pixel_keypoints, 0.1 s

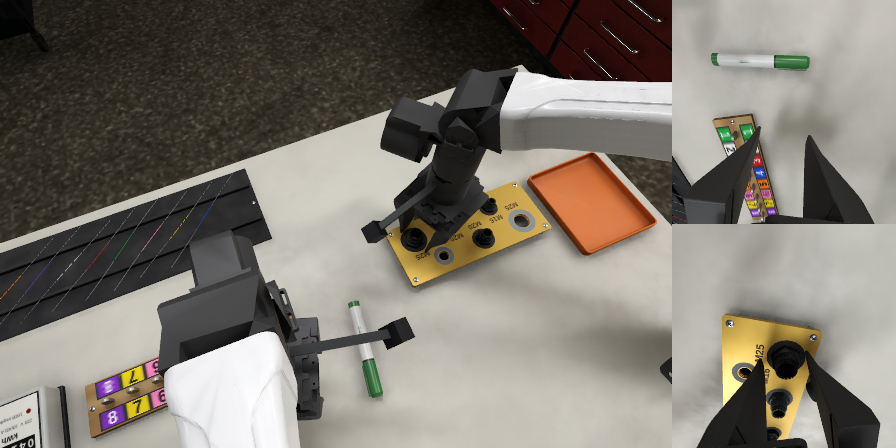R 125 20 642, 3 47 88, -71 -61 35, 47. L -22 178 487, 3 47 88, 5 88 -47, 51. Camera 612, -3 -47 -88

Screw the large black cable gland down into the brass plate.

R590455494597526504556504488 L471695500
